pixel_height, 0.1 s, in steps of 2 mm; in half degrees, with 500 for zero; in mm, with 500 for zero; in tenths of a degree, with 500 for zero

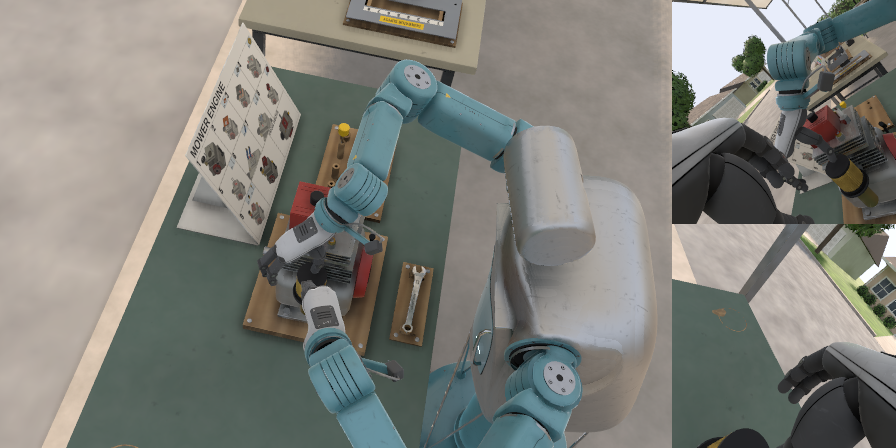R 25 1152 720, -4 100 1, -95 -3 -32, 65, tips 15 7 125, 21 87 125, 4 86 125. L 62 1041 565, -8 94 33, 22 34 -91, 41, tips 15 -19 125, 21 -74 126, 4 -74 125. Base. Camera 2169, 7 81 58, 100 -9 0

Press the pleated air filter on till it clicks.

R291272509498501498501t500500500i500500501m500500500 L316319564500500500499t500500500i500499500m500500500
